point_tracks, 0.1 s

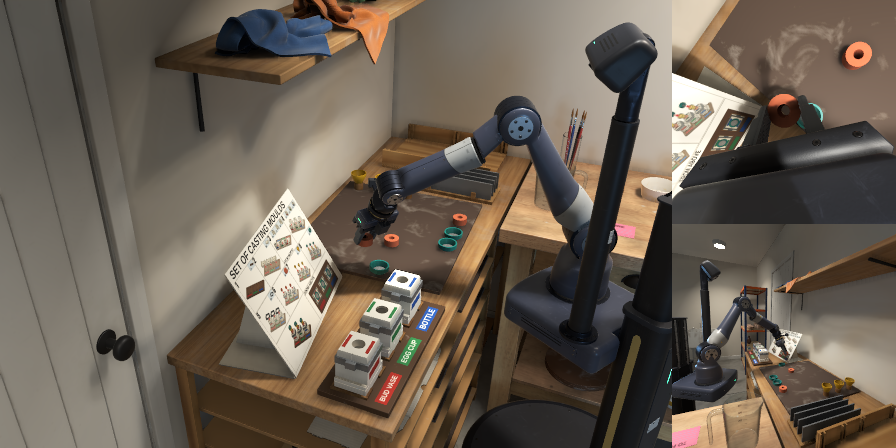R 80 36 1793, -26 57 78, 83 -27 48, 41. Base. Camera 1050, -1 -87 -50
0: (377.8, 210.7, 1.699)
1: (355.0, 239.2, 1.778)
2: (373.0, 232.9, 1.807)
base: (0.000, 0.000, 0.000)

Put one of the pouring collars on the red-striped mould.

0: (378.0, 219.3, 1.642)
1: (355.8, 248.6, 1.721)
2: (370.8, 242.5, 1.748)
